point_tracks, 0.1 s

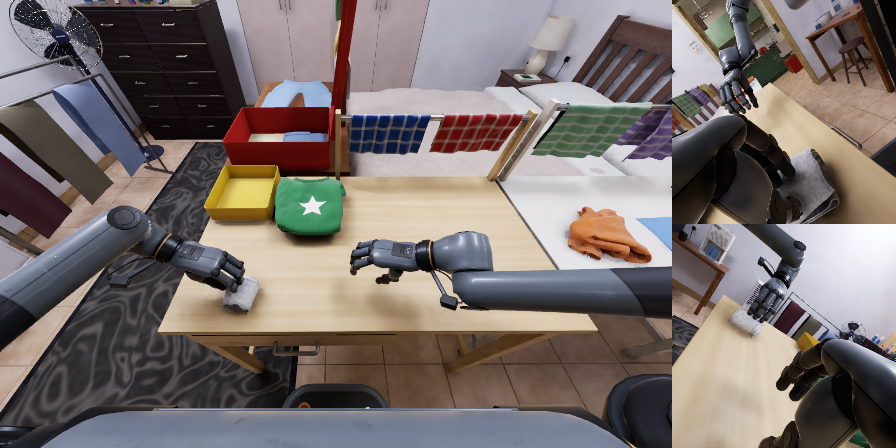R 77 120 553, -35 53 78, -89 -46 -9, 49, tips 17 14 124, 27 80 125, 6 80 125, -16 80 121. L -262 149 557, 27 68 69, -96 11 26, 18, tips 17 -29 124, 25 -64 124, 6 -64 124, -14 -65 121. Base. Head 0 50. Camera 1350, 0 -64 -77
0: (394.5, 251.4, 0.460)
1: (379.7, 279.2, 0.556)
2: (354.5, 266.5, 0.550)
3: (0.017, 0.014, 0.124)
4: (0.027, 0.080, 0.125)
5: (0.006, 0.080, 0.125)
6: (-0.016, 0.080, 0.121)
10: (192.4, 256.1, 0.475)
11: (220.2, 285.0, 0.562)
12: (233.4, 284.3, 0.552)
13: (0.017, -0.029, 0.124)
14: (0.025, -0.064, 0.124)
15: (0.006, -0.064, 0.124)
16: (-0.014, -0.065, 0.121)
base: (0.000, 0.000, 0.000)
head: (-0.001, 0.872)

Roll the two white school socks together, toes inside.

0: (394.6, 251.5, 0.460)
1: (379.8, 279.3, 0.556)
2: (354.6, 266.6, 0.550)
3: (0.016, 0.015, 0.124)
4: (0.026, 0.080, 0.125)
6: (-0.015, 0.080, 0.121)
10: (196.6, 256.1, 0.473)
11: (217.2, 284.6, 0.563)
12: (234.2, 284.8, 0.554)
13: (0.017, -0.026, 0.123)
14: (0.025, -0.068, 0.124)
15: (0.006, -0.068, 0.124)
16: (-0.014, -0.068, 0.121)
